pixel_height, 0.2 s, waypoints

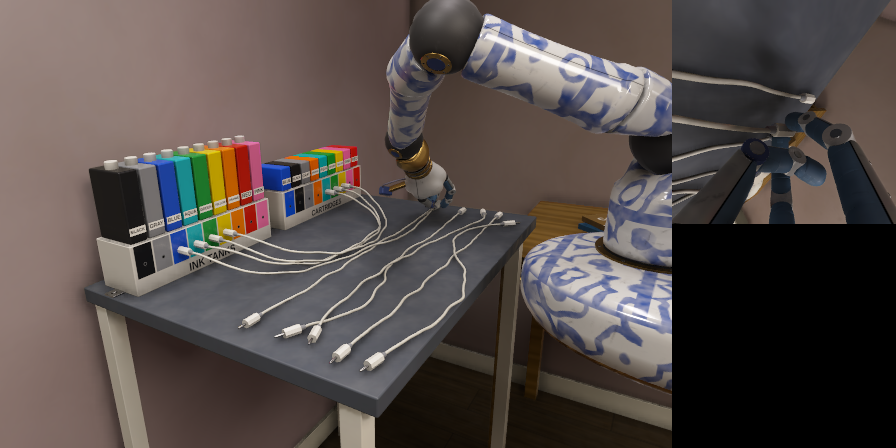R 226 319 1110, 40 69 60, 38 -72 58, 20, tips 0 29 107, 12 3 148, -12 2 147. Base. Camera 352, -1 31 95, 100 4 0

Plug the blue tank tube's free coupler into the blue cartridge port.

R429191063498482502485t500500500i489498495m512499495 B500500500
